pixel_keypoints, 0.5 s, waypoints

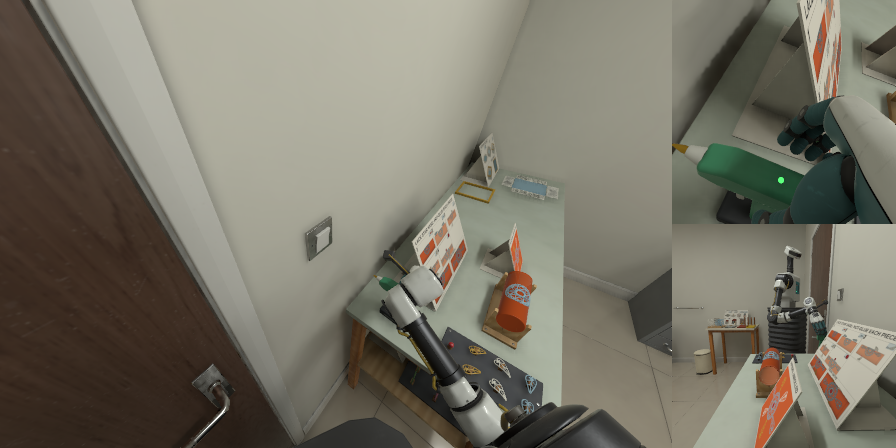R 212 201 720, -24 60 76, 69 -44 57, 62, tips 15 8 124, 21 84 126, 4 84 125, -12 85 122, -27 84 111. Base. Camera 769, 0 -79 -61

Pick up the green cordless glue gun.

R579573530556605533566587521t500511500i500492500m500494500r500495500l500498498 B500500500
